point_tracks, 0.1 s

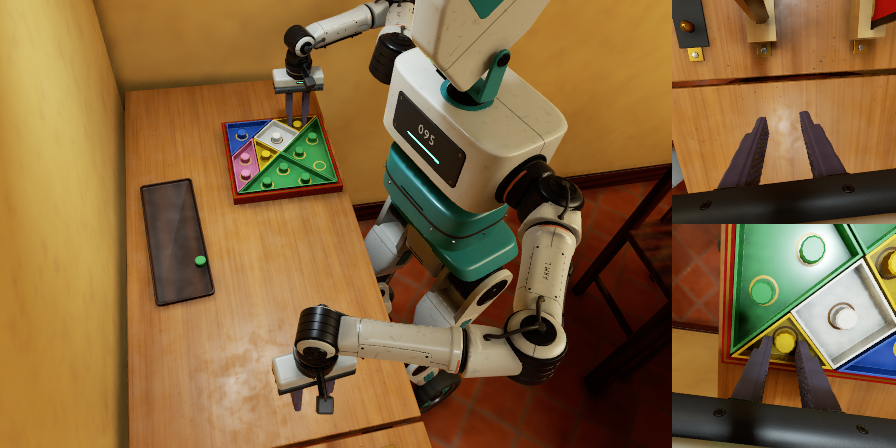R -111 -293 1565, -8 61 79, -97 13 -20, 29. L -46 315 994, -8 62 78, -95 20 -26, 40. Base. Camera 1096, 8 -61 -79
0: (296.9, 85.4, 1.471)
1: (304.3, 118.8, 1.570)
2: (287.2, 120.4, 1.560)
10: (312.8, 370.5, 0.900)
11: (293.5, 402.3, 0.986)
12: (325.2, 393.0, 1.002)
base: (0.000, 0.000, 0.000)

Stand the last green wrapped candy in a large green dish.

0: (297.0, 83.2, 1.465)
1: (306.0, 116.8, 1.565)
2: (285.6, 118.6, 1.554)
10: (312.8, 370.5, 0.900)
11: (293.4, 402.3, 0.986)
12: (325.2, 393.0, 1.002)
